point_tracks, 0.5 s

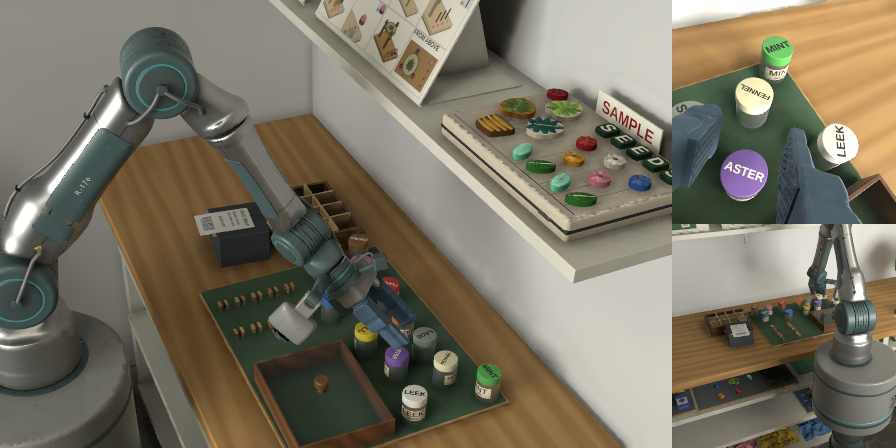R 108 197 1657, 67 71 21, -32 53 -79, 45. Base. Camera 1201, 1 -83 -56
0: (351.5, 288.9, 1.632)
1: (403.2, 326.3, 1.683)
2: (393.1, 349.9, 1.632)
base: (0.000, 0.000, 0.000)

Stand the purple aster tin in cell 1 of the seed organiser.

0: (351.0, 308.2, 1.657)
1: (402.0, 344.5, 1.708)
2: (391.9, 368.3, 1.657)
